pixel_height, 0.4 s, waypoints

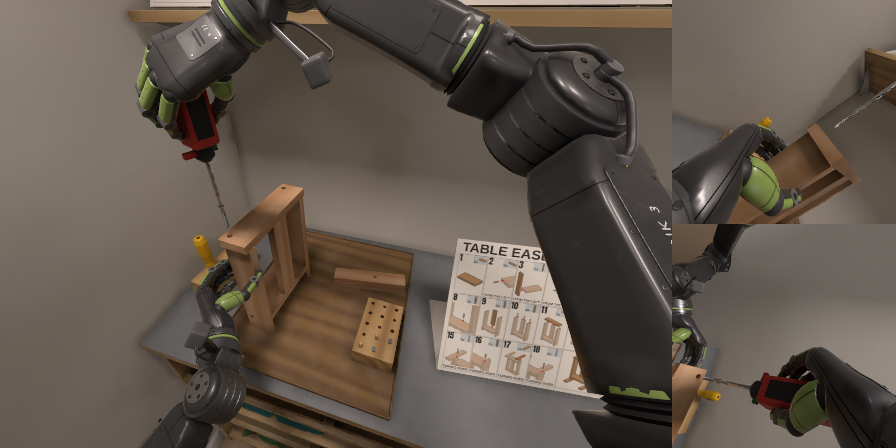R -197 122 386, -42 76 49, -74 2 -67, 36, tips 12 20 124, 23 70 125, 3 72 125, -15 71 122, -29 69 109. L -188 411 377, 40 -1 92, 92 1 -40, 53, tips 15 -12 124, 21 -80 125, 4 -81 125, -13 -81 122, -27 -76 109. Base. Head -13 38. Camera 637, 0 61 79, 100 0 0

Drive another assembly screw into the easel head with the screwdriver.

R194122515500500500485t503541485i499479493m500489497r501494498l502499500 L242269226500500500485t503447480i500531492m500517496r500507499l500500500 B500500500
